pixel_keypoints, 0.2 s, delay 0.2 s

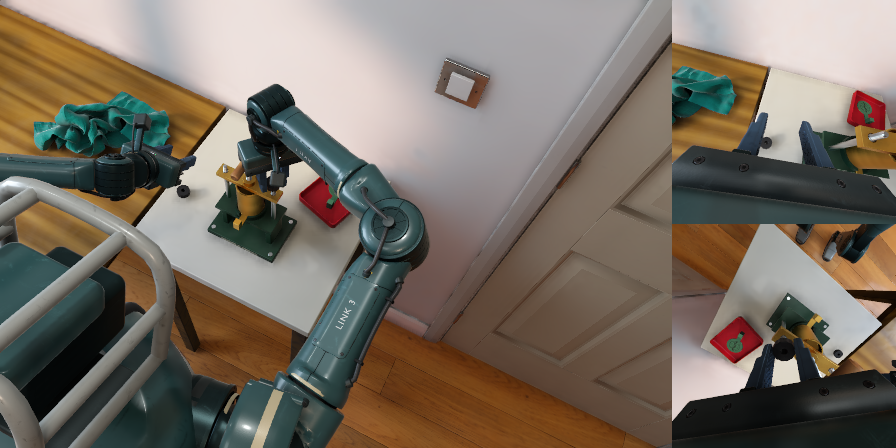R -119 -79 1085, -8 49 87, -92 30 -26, 28. L -318 -138 1166, 27 -27 92, 90 41 -14, 45. Base. Camera 1138, 9 -49 -87

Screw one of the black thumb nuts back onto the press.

R435384510442439506431443512 L309413500 B500500500
